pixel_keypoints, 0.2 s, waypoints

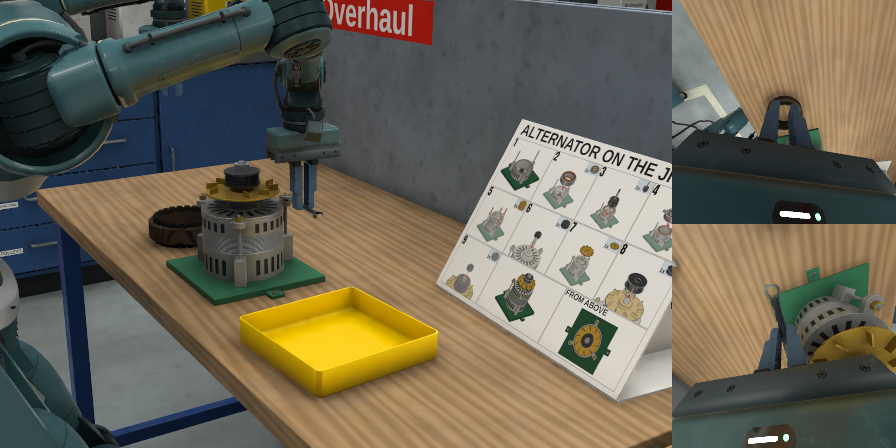R -53 -37 1436, -1 95 31, -89 13 -43, 9. L -318 -261 1724, -1 95 30, 100 1 3, 14. Base. Camera 547, 1 -95 -31

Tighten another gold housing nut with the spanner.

R468356498474463497463465499 L334205500 B500500500
